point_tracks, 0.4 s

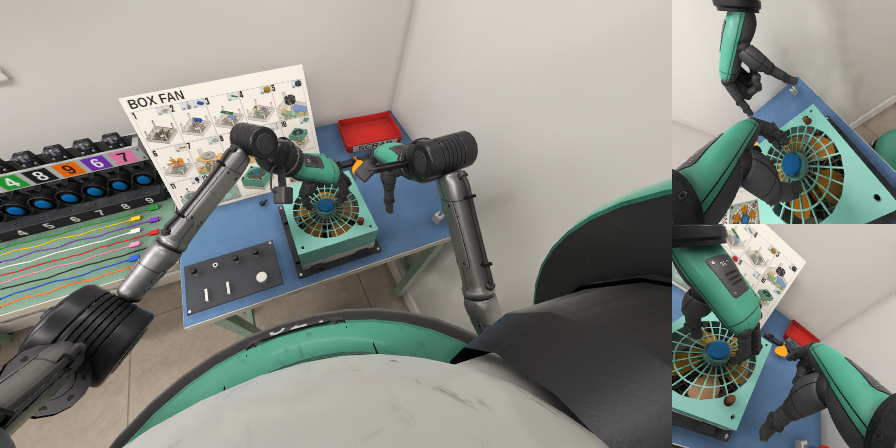R 96 -82 562, -3 49 87, -26 -85 46, 72, tips 15 -12 123, 16 106 124, 6 44 75, -9 40 66, -21 39 60. L -25 -53 587, 1 50 87, -94 29 -16, 58, tips 15 -10 124, 23 -83 125, 6 -84 125, -10 -40 66, -22 -39 60. Base. Head -15 59. Camera 1421, 0 -50 -86
0: (391.4, 143.3, 0.457)
1: (386.7, 202.1, 0.541)
2: (372.2, 169.2, 0.583)
3: (0.015, -0.012, 0.123)
4: (0.016, 0.106, 0.124)
5: (0.006, 0.044, 0.075)
6: (-0.009, 0.040, 0.066)
7: (-0.021, 0.039, 0.060)
10: (321.1, 162.6, 0.483)
11: (307.5, 204.5, 0.581)
12: (340.1, 195.0, 0.593)
13: (0.015, -0.010, 0.124)
14: (0.023, -0.083, 0.125)
15: (0.006, -0.084, 0.125)
16: (-0.010, -0.040, 0.066)
17: (-0.022, -0.039, 0.060)
base: (0.000, 0.000, 0.000)
head: (-0.262, 1.025)

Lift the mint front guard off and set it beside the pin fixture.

0: (391.4, 143.3, 0.457)
1: (385.0, 198.4, 0.545)
2: (373.6, 172.5, 0.579)
3: (0.015, 0.002, 0.124)
4: (0.015, 0.090, 0.124)
10: (321.6, 167.2, 0.498)
11: (309.9, 206.6, 0.596)
12: (337.3, 198.7, 0.607)
13: (0.015, -0.016, 0.124)
14: (0.023, -0.078, 0.125)
15: (0.006, -0.078, 0.125)
16: (-0.010, -0.041, 0.066)
17: (-0.021, -0.039, 0.060)
